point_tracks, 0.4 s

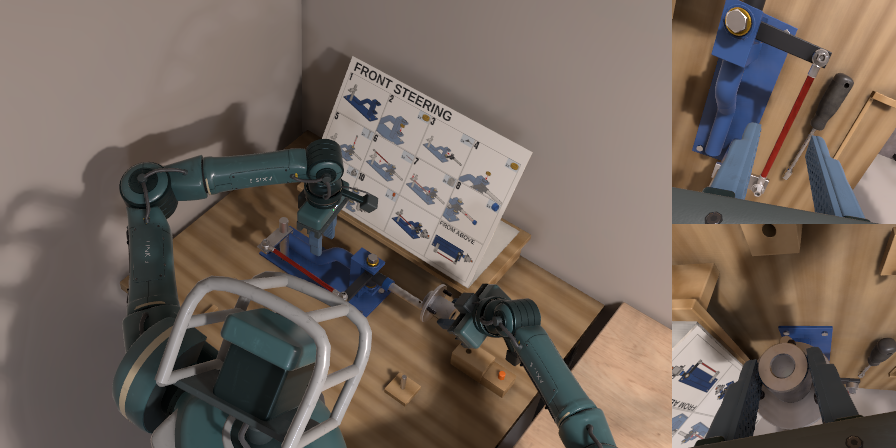R 213 165 1700, -40 5 92, -61 73 -31, 38. L -25 31 1728, -3 65 76, -49 65 -58, 38. Base. Camera 1533, 2 -65 -76
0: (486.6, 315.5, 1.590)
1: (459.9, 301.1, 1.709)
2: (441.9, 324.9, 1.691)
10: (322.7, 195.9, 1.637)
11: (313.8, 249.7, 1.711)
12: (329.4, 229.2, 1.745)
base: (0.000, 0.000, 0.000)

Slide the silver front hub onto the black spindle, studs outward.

0: (485.8, 319.9, 1.612)
1: (454.0, 313.1, 1.725)
2: (447.8, 321.3, 1.719)
10: (322.6, 195.9, 1.637)
11: (313.7, 249.7, 1.711)
12: (329.3, 229.2, 1.745)
